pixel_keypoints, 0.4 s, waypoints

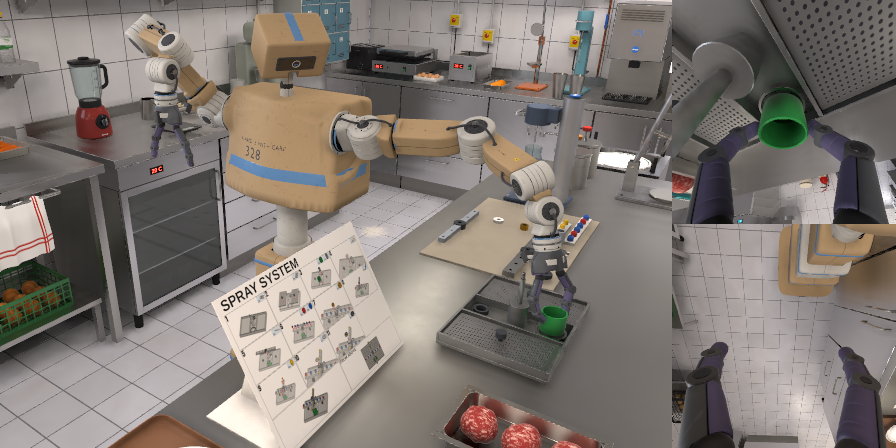R -457 -187 1629, -1 92 40, 83 23 -51, 126, tips 0 -74 146, 0 74 147. L 491 202 1317, 13 99 10, 91 -16 38, 49, tips 0 32 146, 0 -33 147. Base. Camera 774, 1 -92 -40

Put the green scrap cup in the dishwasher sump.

R332335500 L709563504724636502705644506t500486497i500521495 B500500500
